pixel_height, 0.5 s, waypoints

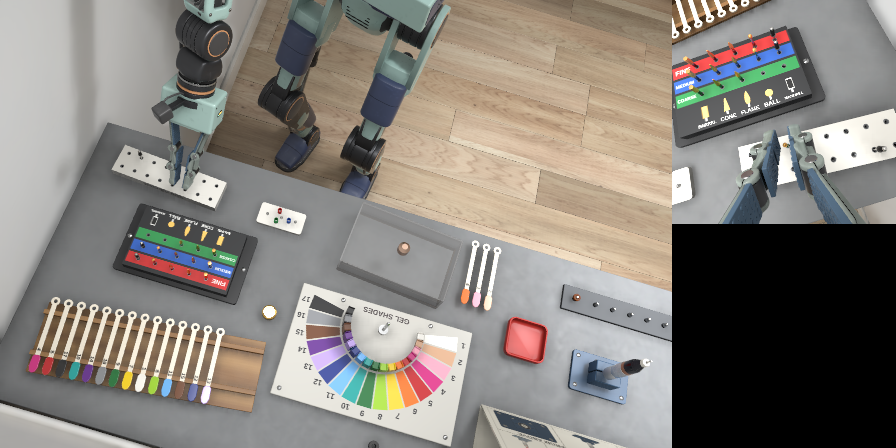R -159 1085 516, -17 87 -47, -94 -1 33, 13. Base. Camera 1161, 11 92 37, 99 -11 0

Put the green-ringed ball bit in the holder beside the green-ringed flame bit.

R183181047 B500500500
